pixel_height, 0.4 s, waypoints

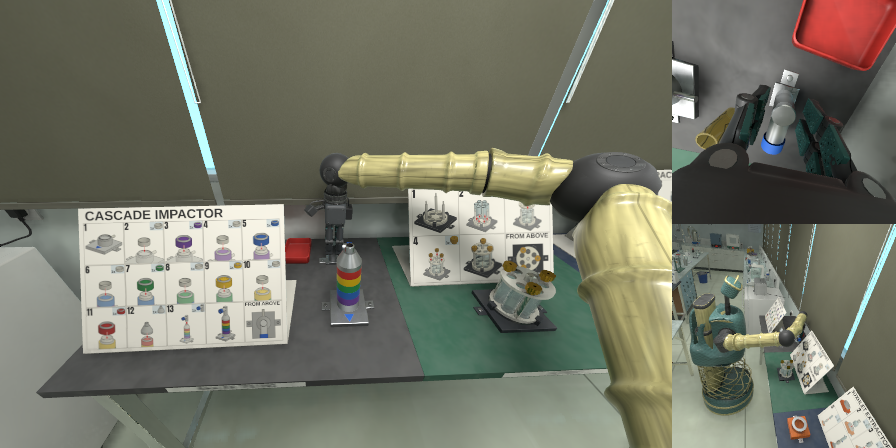R -8 404 569, -4 100 0, -4 0 100, 46. Base. Camera 472, 0 51 86, 100 0 0

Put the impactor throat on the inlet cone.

R332247052500501500501 B500500500
